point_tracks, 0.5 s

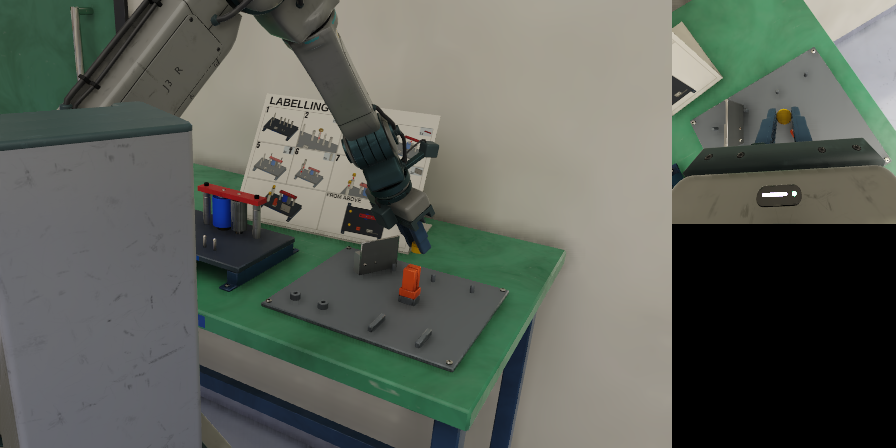R 141 32 1058, 40 70 59, 55 33 -77, 21. Base. Camera 497, 5 -93 -36
0: (392.7, 190.4, 0.987)
1: (409.2, 237.2, 1.073)
2: (424.7, 245.5, 1.042)
base: (0.000, 0.000, 0.000)

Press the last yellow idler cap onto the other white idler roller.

0: (328.8, 165.7, 0.999)
1: (345.5, 213.7, 1.087)
2: (354.1, 216.8, 1.075)
